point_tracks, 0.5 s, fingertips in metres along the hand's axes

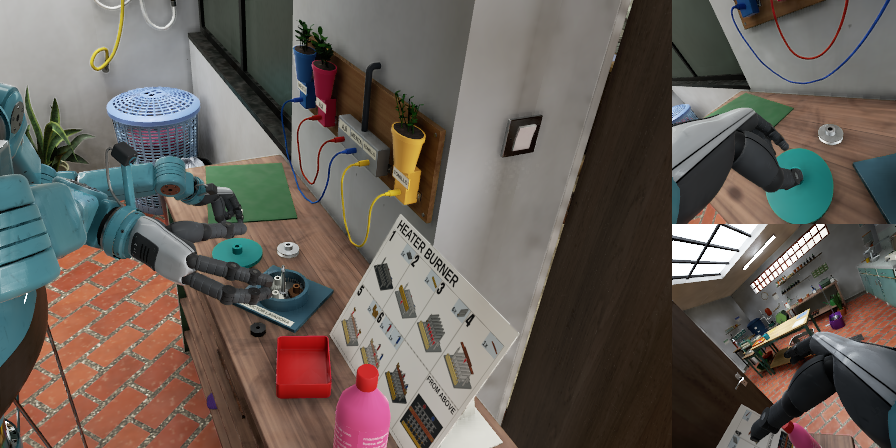R -106 38 722, 89 5 46, 36 54 -76, 96, tips 15 -12 123, 21 106 124, 4 106 125. L -244 7 1431, 37 84 39, -28 50 -82, 20, tips 15 -22 124, 15 -72 126, 6 -43 74. Base. Camera 877, 5 -84 -54
0: (146.4, 251.3, 0.667)
1: (236.9, 228.2, 0.766)
2: (260.5, 283.7, 0.678)
3 thumb: (0.015, -0.012, 0.123)
4 index: (0.021, 0.106, 0.124)
5 middle: (0.004, 0.106, 0.125)
10: (212.0, 182.7, 1.384)
11: (230.7, 230.1, 1.415)
12: (237.7, 221.7, 1.448)
13 thumb: (0.015, -0.022, 0.124)
14 index: (0.015, -0.072, 0.126)
15 middle: (0.006, -0.043, 0.074)
base: (0.000, 0.000, 0.000)

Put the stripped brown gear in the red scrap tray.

0: (146.8, 251.2, 0.667)
1: (237.3, 228.1, 0.766)
2: (260.9, 283.6, 0.678)
10: (245.8, 168.2, 1.288)
11: (252.9, 220.4, 1.331)
12: (258.1, 211.7, 1.364)
